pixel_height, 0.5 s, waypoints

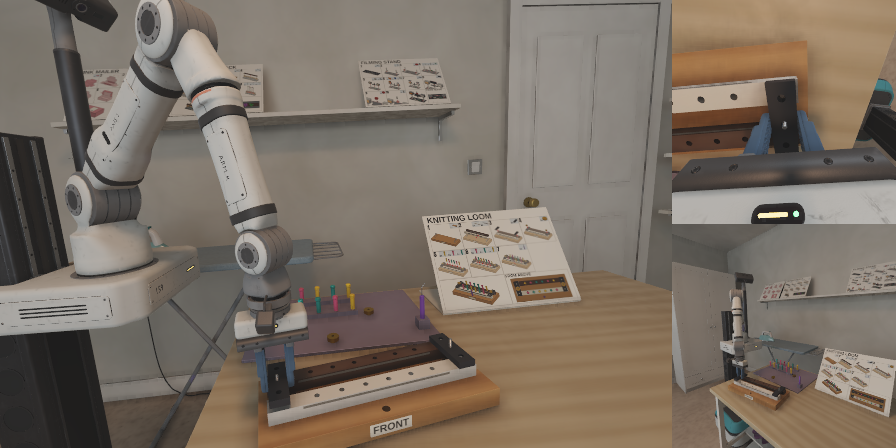R -119 328 465, 0 100 -1, -97 0 -24, 31. Base. Camera 406, -1 15 99, 100 6 0

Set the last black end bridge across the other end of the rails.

R277384067500500500469
